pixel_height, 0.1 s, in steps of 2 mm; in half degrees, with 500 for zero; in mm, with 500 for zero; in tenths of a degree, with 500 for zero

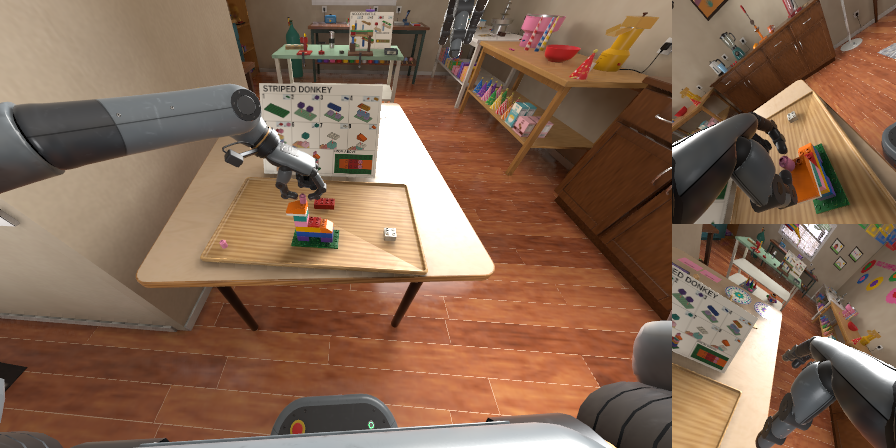R 214 72 525, 0 100 0, 26 0 97, 96, tips 17 -13 122, 29 106 123, 6 107 125, -18 107 121. L -77 352 416, 3 100 -3, -99 3 -11, 12, tips 17 -25 108, 26 -64 109, 6 -44 65, -13 -42 58. Base. Camera 1224, 0 73 68, 100 0 0

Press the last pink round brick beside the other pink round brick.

R451041576t500500500 L303197436500500500502t501500500i501497500m500499507r500502507 B500500500
